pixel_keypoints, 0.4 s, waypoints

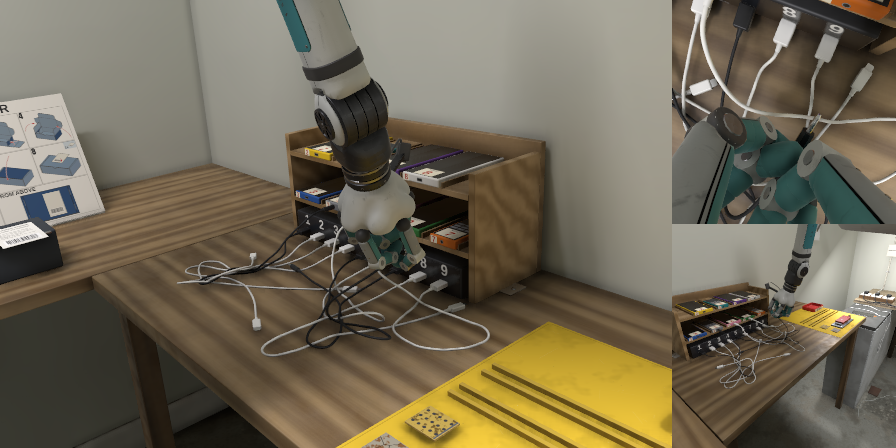R 76 49 935, 23 73 64, 13 63 -76, 7, tips 0 -4 133, -21 7 90, 9 14 133, 13 2 115, 10 -9 116. Base. Camera 459, -7 -94 -34

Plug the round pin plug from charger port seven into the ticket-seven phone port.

R550445512561528514567543519t500505494i500500503m499498498r500493495l502505495 B500500500
